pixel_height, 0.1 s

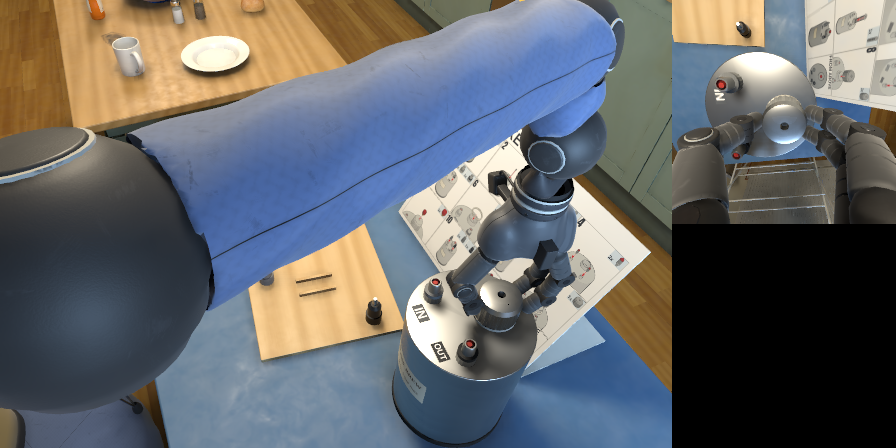R 219 592 418, 0 100 0, 97 0 23, 51, tips 0 -38 176, 15 36 178, -15 35 178. Base. Camera 845, 0 73 68, 100 0 0

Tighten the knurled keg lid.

R503283280500501499505t500498500i500504500m500504500
